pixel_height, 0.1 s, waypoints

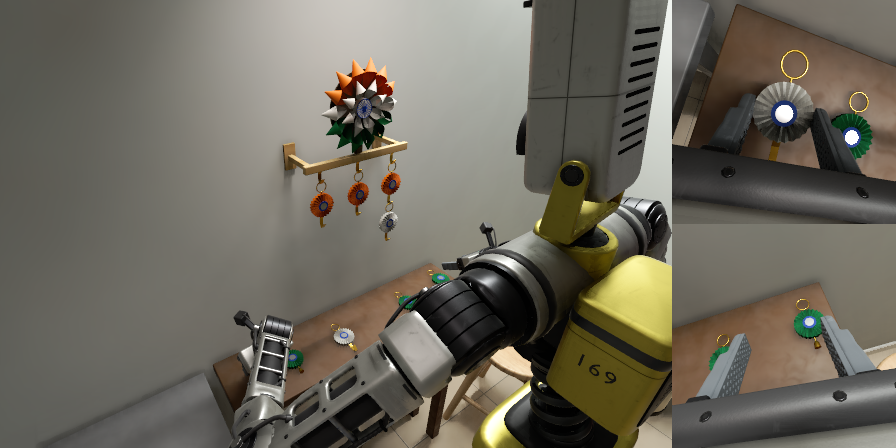R 341 662 916, -38 57 73, 89 0 46, 68. L -195 748 634, -32 86 39, 76 -1 65, 54. Camera 801, -1 50 87, 100 1 0

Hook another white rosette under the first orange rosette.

R456261139 L271344100521502517495
